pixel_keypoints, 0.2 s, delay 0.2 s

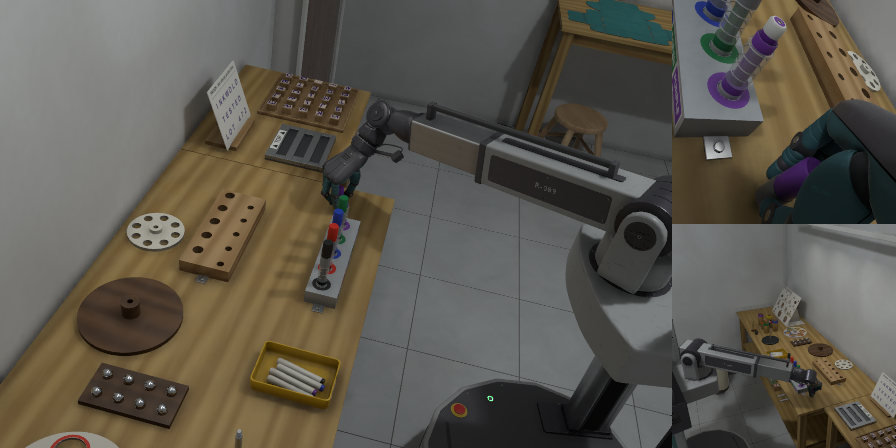R 7 -57 1658, -12 77 63, -82 28 -51, 13, tips 16 33 121, 23 62 122, 6 61 122, -8 30 74, -17 31 66. Camera 1021, 13 -77 -62

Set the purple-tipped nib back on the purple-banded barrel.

R513378461509439461502443465t502522490i498488496m500488494r500498494l501499493
